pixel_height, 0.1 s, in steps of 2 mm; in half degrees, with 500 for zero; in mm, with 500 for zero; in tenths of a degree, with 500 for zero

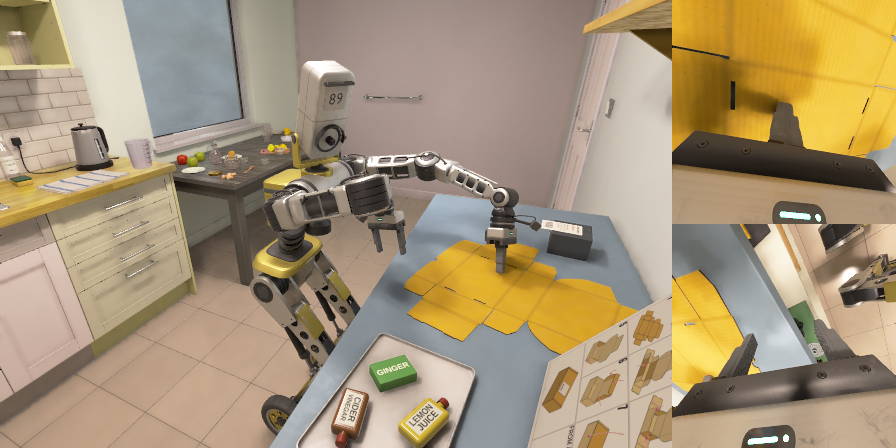R 162 542 988, 19 97 -17, -70 26 66, 80. L 474 567 904, -6 92 -38, -70 -31 -65, 0. Base. Camera 1434, -1 42 91, 100 2 0

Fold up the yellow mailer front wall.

R391249445500500500500 L490273421502500501500 B500500500
